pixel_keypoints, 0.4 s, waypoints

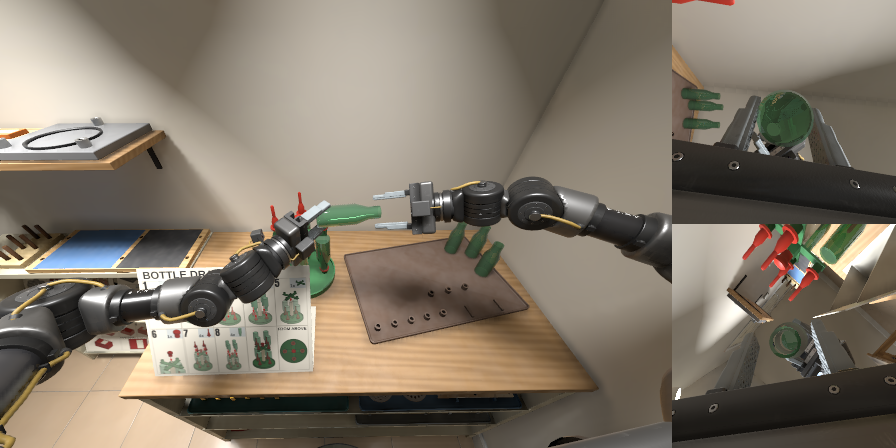R 104 -29 549, -91 6 40, 9 99 6, 56. L -28 -19 534, 64 -55 53, 2 -68 -74, 49. Base. Head -9 40. Camera 712, 0 -76 -65

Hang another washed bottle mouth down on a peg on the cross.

R655441510595448557606490545 L430462416481428471472456455 B500500500
